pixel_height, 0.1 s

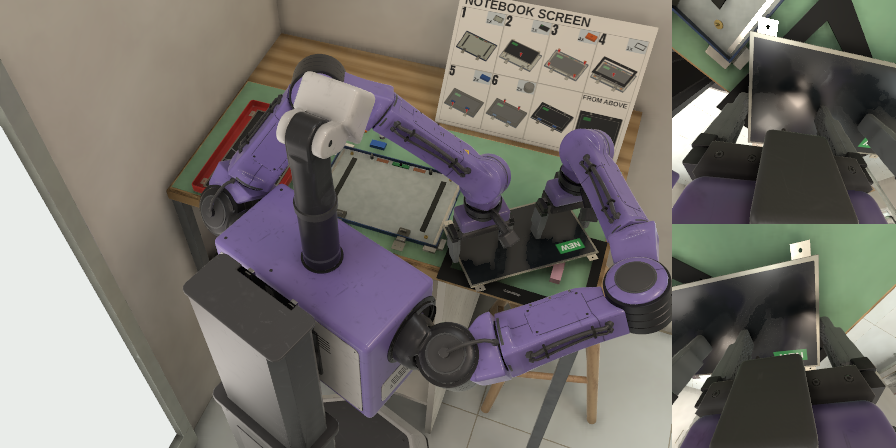R 386 1179 921, -5 100 -2, 96 5 26, 94. L 217 1182 875, 5 100 2, 96 -5 27, 94. Base. Camera 1228, -5 78 62, 100 6 0

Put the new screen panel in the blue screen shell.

R555227041499497502500 L478250039500497498500 B500500500
